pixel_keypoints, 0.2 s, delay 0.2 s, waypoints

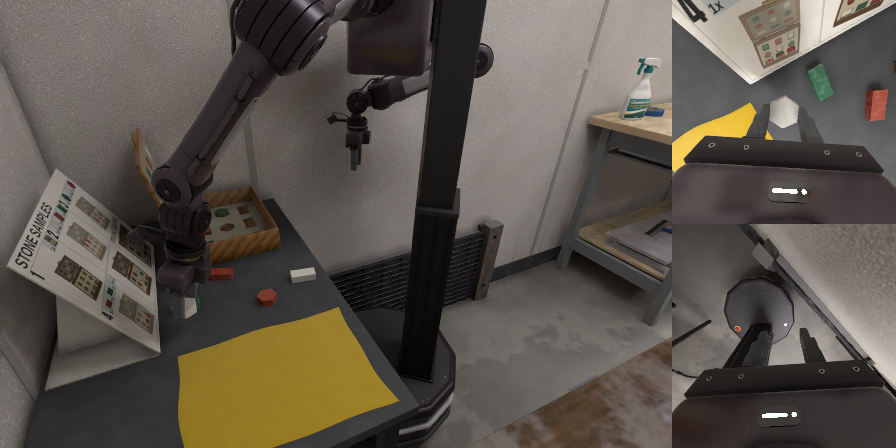R 69 -205 1294, 1 86 50, 29 -48 83, 44. L -301 158 755, -22 83 52, 14 -50 86, 39. Base. Camera 1393, -1 -86 -50

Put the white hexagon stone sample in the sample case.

R520357500517414500521404500 L370494608373551594363573607 B500500500
